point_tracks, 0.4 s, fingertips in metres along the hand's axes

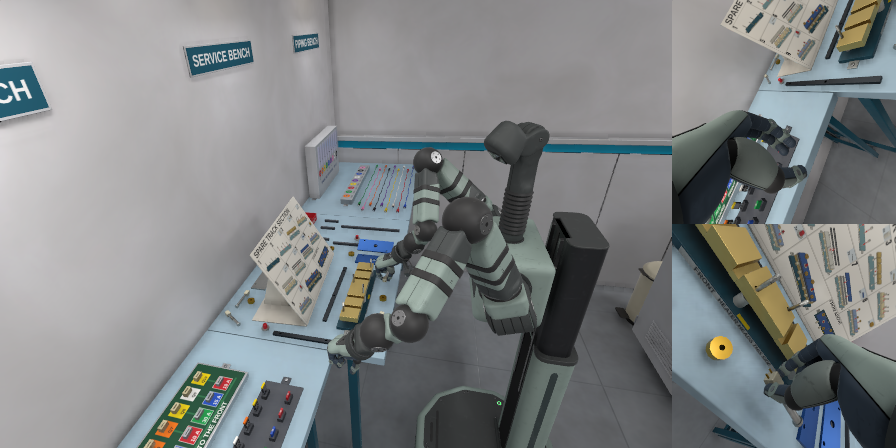R 174 192 1283, 12 76 63, -94 -11 31, 2, tips 13 29 105, 13 50 106, 5 37 57, -8 34 51. L 25 330 841, 6 88 48, 76 27 -59, 22, tips 12 -22 104, 20 -57 105, 5 -57 105, -9 -34 55. Base. Camera 842, -6 -88 -48
0: (382.8, 253.0, 1.207)
1: (387.1, 277.6, 1.279)
2: (381.1, 276.6, 1.286)
3 thumb: (0.013, 0.029, 0.105)
4 index: (0.013, 0.050, 0.106)
5 middle: (0.005, 0.037, 0.057)
6 ring: (-0.008, 0.034, 0.051)
10: (343.3, 326.7, 0.783)
11: (352.9, 369.4, 0.828)
12: (338.9, 360.3, 0.853)
13 thumb: (0.012, -0.022, 0.104)
14 index: (0.020, -0.057, 0.105)
15 middle: (0.005, -0.057, 0.105)
16 ring: (-0.009, -0.034, 0.055)
base: (0.000, 0.000, 0.000)

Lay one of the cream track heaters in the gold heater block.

0: (382.6, 242.7, 1.168)
1: (383.5, 267.7, 1.246)
2: (377.8, 268.5, 1.244)
3 thumb: (0.015, 0.047, 0.098)
4 index: (0.016, 0.031, 0.099)
5 middle: (0.005, 0.037, 0.054)
6 ring: (-0.008, 0.034, 0.048)
10: (343.5, 326.5, 0.783)
11: (353.1, 369.3, 0.828)
12: (339.1, 360.2, 0.853)
